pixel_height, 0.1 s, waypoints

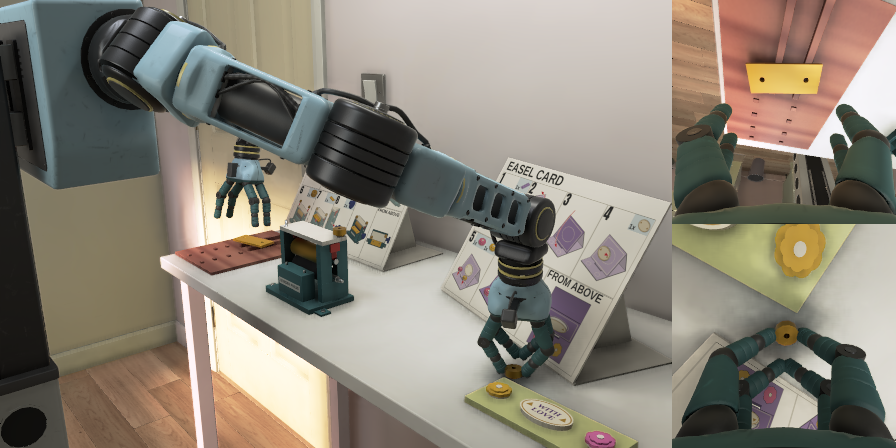R 249 460 874, 5 99 11, -92 0 40, 18, tips 19 -14 130, 19 20 132, -19 6 127, -19 -4 127. L -228 393 1473, -12 98 -14, 77 1 -64, 109, tips 19 62 131, 19 -63 131, -19 -63 131, -19 63 131. Base. Camera 479, -1 27 96, 100 3 0

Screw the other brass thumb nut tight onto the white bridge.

R517358020499500500485t499522489i500464480m500479486r500521486 L241216086500499500501t500500500i500500500m500501500r500500500 B500500500
